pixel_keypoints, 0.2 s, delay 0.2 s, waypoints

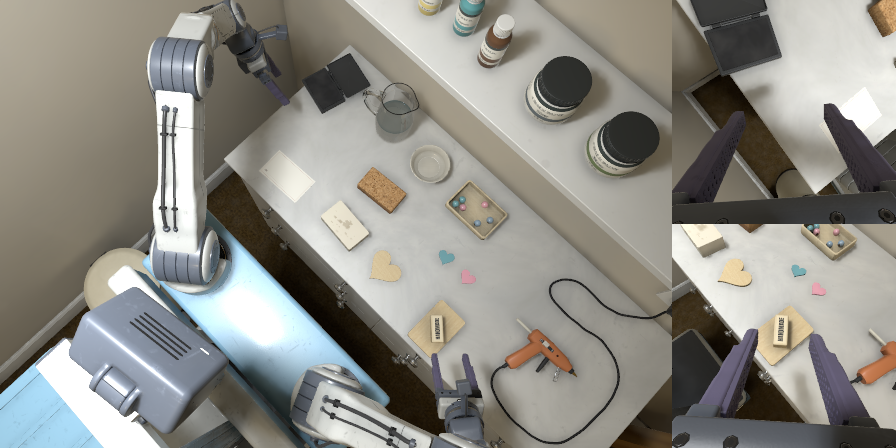R 235 280 1194, 2 -50 86, 100 1 -1, 52. L -132 -328 1380, 37 35 86, 26 85 -46, 80. Camera 1414, -1 -22 -97

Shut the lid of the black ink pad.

R623768500595701500630702501 L455226554476297551474249548
